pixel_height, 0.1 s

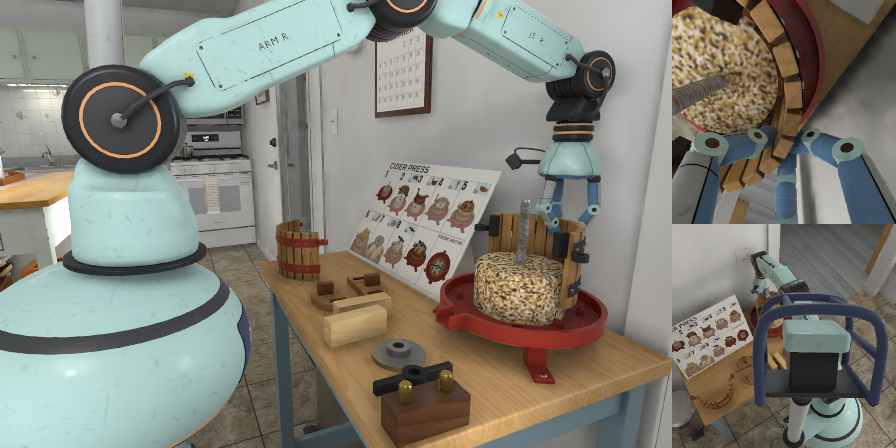R 391 172 673, -3 100 -4, 93 4 37, 5, tips 0 -15 145, 5 6 141, -5 6 141. Base. Camera 351, 0 22 97, 100 2 0

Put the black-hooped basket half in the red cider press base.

R559239159500500500521t500529479i474482474m527482475
